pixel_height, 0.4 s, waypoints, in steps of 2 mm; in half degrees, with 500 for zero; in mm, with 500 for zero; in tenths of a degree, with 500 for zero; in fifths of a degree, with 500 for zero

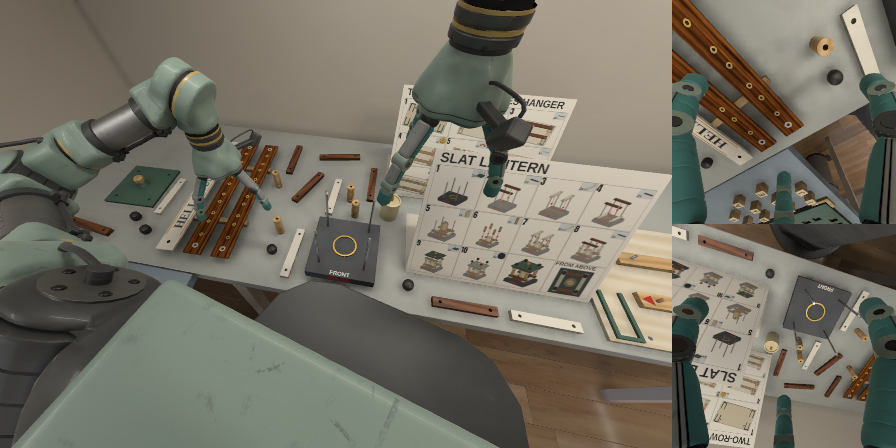R 129 233 260, 0 100 0, -91 0 41, 142, tips 0 -82 147, 71 41 147, -71 41 147. L -236 430 388, 0 100 -1, 95 0 -30, 142, tips 0 82 147, 71 -41 147, -71 -41 147. Base. Head 24 54. Camera 1377, 0 81 59, 100 0 0

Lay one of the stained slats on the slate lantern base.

R428169572500500500500 L237196474501500500500
